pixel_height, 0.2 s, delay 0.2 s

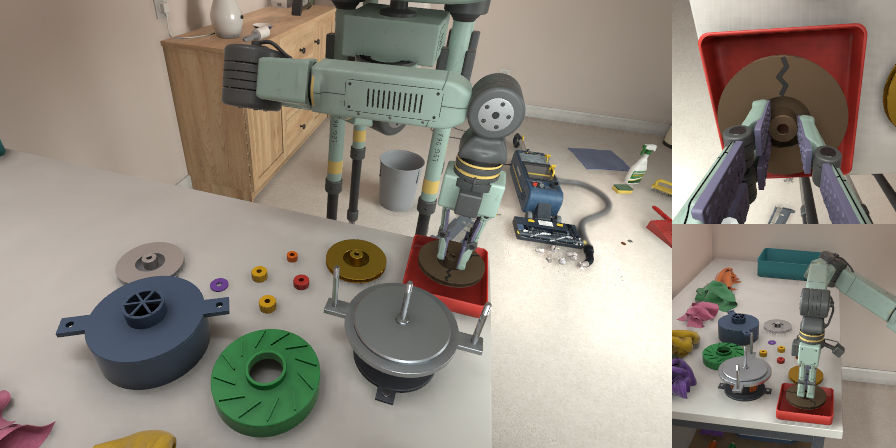R 214 421 507, 0 100 0, -94 0 35, 21. Base. Camera 489, 3 59 80, 100 -4 0

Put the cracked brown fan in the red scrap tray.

R450257051500500500493 B500500500
